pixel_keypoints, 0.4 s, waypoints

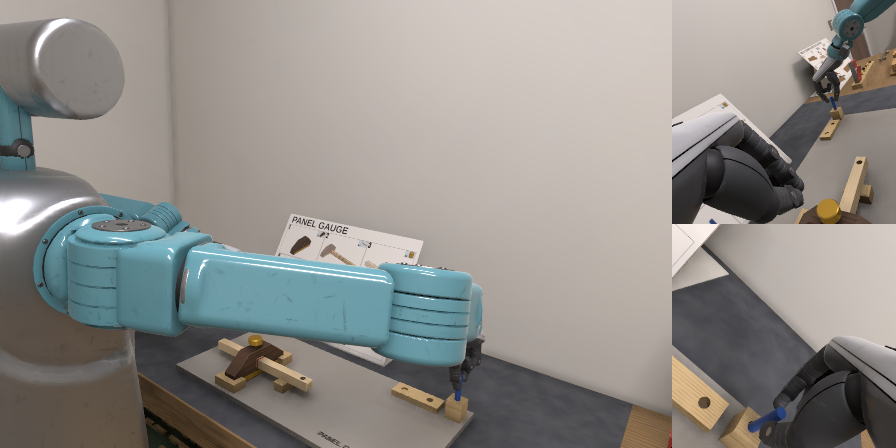R 225 280 870, -2 97 26, 61 -19 77, 6, tips 15 32 124, 16 63 125, 6 44 74. L -207 147 992, 32 95 -7, -94 31 -11, 0, tips 15 -42 124, 21 -51 126, 4 -49 124. Base. Camera 553, 4 -97 -23

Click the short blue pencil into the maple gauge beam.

R628640501620734504625727498t500506500i500495500m500500500 Lt501498499i500503499m500500500 B500499500
